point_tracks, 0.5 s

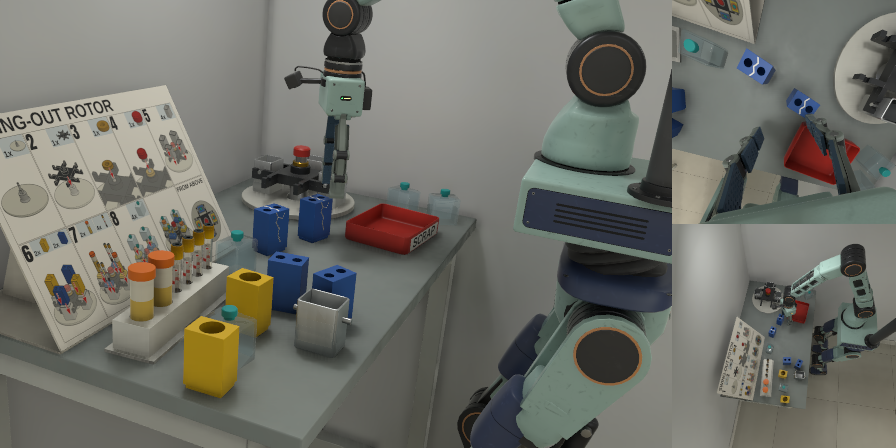R -5 -77 1249, -9 94 33, -17 -35 92, 74. Base. Camera 468, 9 -94 -33
0: (338.2, 111.0, 1.209)
1: (336.7, 186.8, 1.206)
2: (327.8, 171.4, 1.293)
base: (0.000, 0.000, 0.000)

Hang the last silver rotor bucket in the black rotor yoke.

0: (337.1, 128.5, 1.074)
1: (346.8, 213.5, 1.077)
2: (315.3, 195.2, 1.151)
